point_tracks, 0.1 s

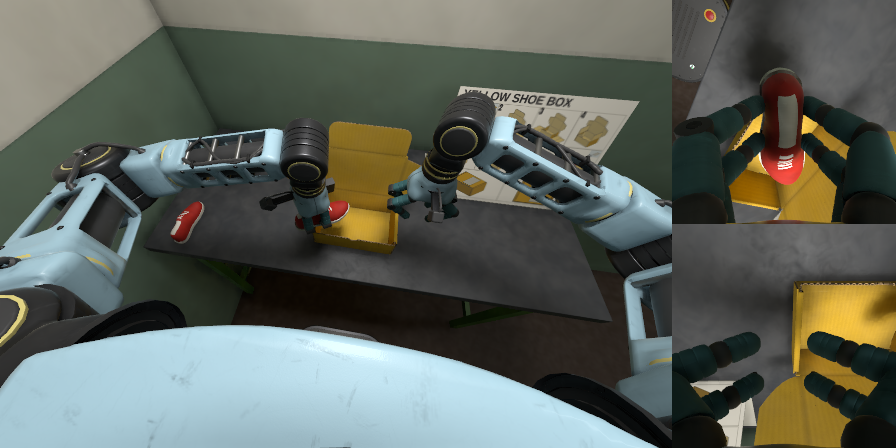R 176 -23 499, 0 50 87, -99 -14 8, 31, tips 19 -23 109, 19 24 109, -19 24 109, -19 -24 109. L -57 -21 522, -6 36 93, -37 -87 32, 24, tips 19 19 130, 19 -22 131, -19 -23 131, -19 22 131. Base. Camera 587, 0 -50 -87
0: (434.5, 176.2, 0.395)
1: (425.4, 214.4, 0.497)
2: (402.3, 211.2, 0.501)
3: (0.019, -0.023, 0.109)
4: (0.019, 0.024, 0.109)
5: (-0.019, 0.024, 0.109)
6: (-0.019, -0.024, 0.109)
10: (308.1, 187.6, 0.410)
11: (307.4, 205.8, 0.529)
12: (313.8, 222.2, 0.515)
13: (0.019, 0.019, 0.130)
14: (0.019, -0.022, 0.131)
15: (-0.019, -0.023, 0.131)
16: (-0.019, 0.022, 0.131)
base: (0.000, 0.000, 0.000)

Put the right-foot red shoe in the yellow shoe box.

0: (434.8, 176.2, 0.395)
1: (425.6, 214.5, 0.497)
2: (402.5, 211.3, 0.501)
3: (0.019, -0.023, 0.108)
4: (0.019, 0.024, 0.108)
6: (-0.019, -0.023, 0.108)
10: (339.7, 189.3, 0.419)
11: (335.9, 208.4, 0.537)
12: (338.3, 219.7, 0.527)
13: (0.019, 0.001, 0.122)
14: (0.019, 0.010, 0.115)
15: (-0.019, 0.008, 0.116)
16: (-0.019, -0.009, 0.115)
